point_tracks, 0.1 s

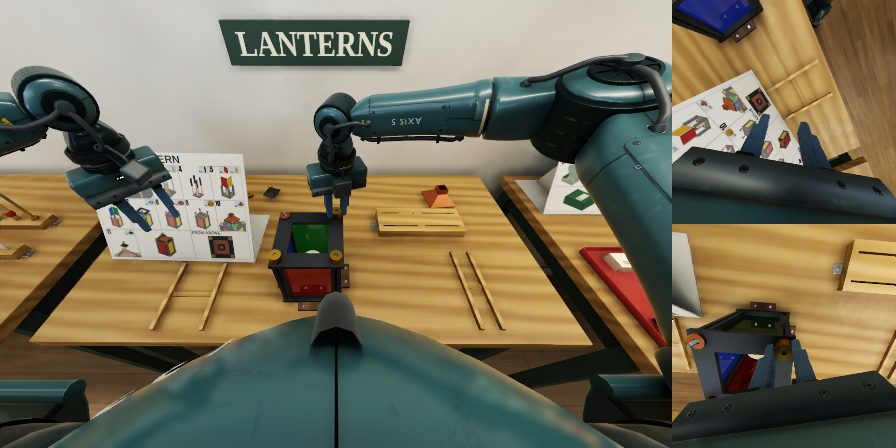R 1 -31 515, 0 66 75, 96 -22 19, 22. L -339 -13 428, 0 67 75, -70 53 -48, 40. Base. Head 0 49. Camera 566, 0 -66 -75
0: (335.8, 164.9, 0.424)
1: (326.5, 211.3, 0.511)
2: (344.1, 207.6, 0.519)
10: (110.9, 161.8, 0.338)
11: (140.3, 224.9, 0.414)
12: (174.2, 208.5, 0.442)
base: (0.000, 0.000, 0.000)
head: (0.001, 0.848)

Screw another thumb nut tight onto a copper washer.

0: (336.2, 165.0, 0.424)
1: (331.0, 209.1, 0.515)
2: (339.7, 210.4, 0.513)
10: (110.8, 161.6, 0.338)
11: (140.2, 224.8, 0.413)
12: (174.2, 208.4, 0.442)
